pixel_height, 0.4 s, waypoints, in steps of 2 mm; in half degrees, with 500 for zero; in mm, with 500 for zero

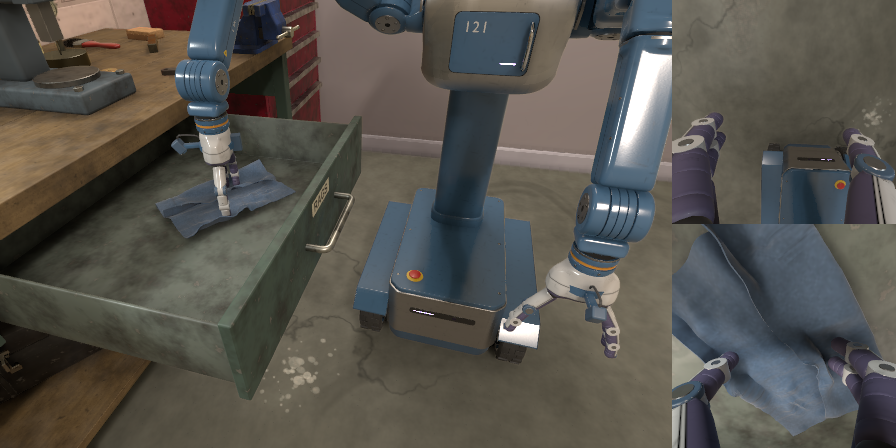R -236 441 713, 0 100 1, -13 -1 99, 101, tips 0 -59 145, 12 59 147, -12 58 146. L 352 546 427, -2 100 -5, -96 -1 30, 126, tips 0 75 145, 12 -74 147, -12 -74 147. Camera 1085, -2 59 81, 100 3 0

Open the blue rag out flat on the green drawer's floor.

R230195321500464499498t500501500i500498500m500500501 L558333270500500500500
